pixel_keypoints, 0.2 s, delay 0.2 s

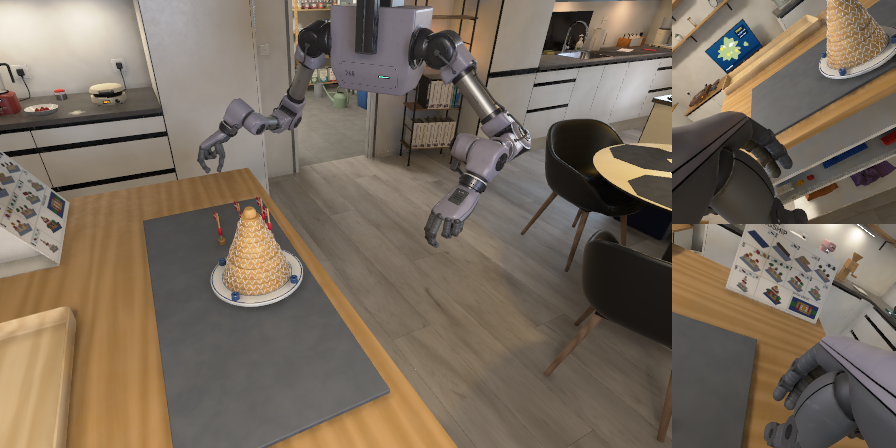R -434 -196 1404, -2 91 41, -100 2 -10, 22, tips 15 28 124, 22 66 126, 5 65 125, -11 40 66, -27 38 59. L 264 33 994, -1 85 53, 81 -30 50, 42, tips 15 -19 124, 23 -76 125, 5 -75 125, -11 -40 66, -27 -38 59. Base. Camera 1583, 1 -85 -53

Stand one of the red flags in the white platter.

R374365500385416501370416500t500500500i500500500m500500500r500500500l500500500 L611455501611513499596523503t500500500i500500500m500501500r500500500l500500499 B476474627
